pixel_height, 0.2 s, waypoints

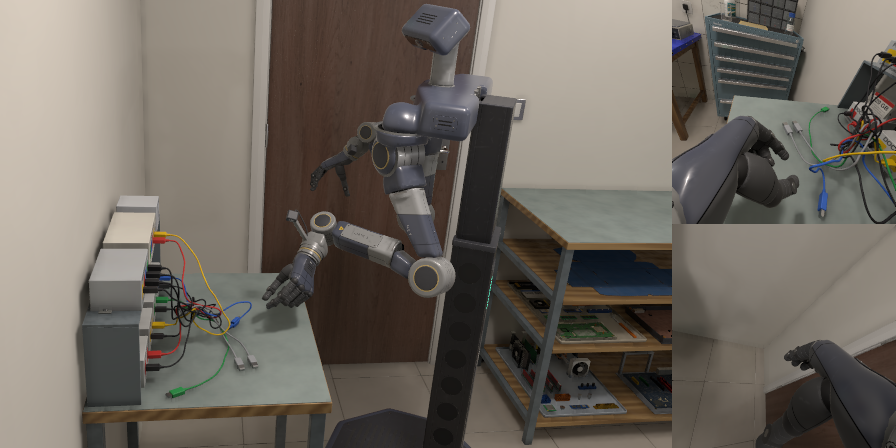R 34 700 2129, 0 100 0, -95 0 30, 96, tips 15 -12 123, 21 106 124, 4 106 125, -13 107 122, -28 104 102. L -100 752 1431, -71 66 -24, -32 0 95, 12, tips 15 -28 124, 15 -66 125, 6 -43 74, -10 -41 66, -22 -39 59. Base. Camera 834, 3 36 93, 100 -8 0

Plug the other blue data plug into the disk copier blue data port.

R329189134 L270296088502516495501t500501500i499499500m500500500r500500500l500500500 B500500500
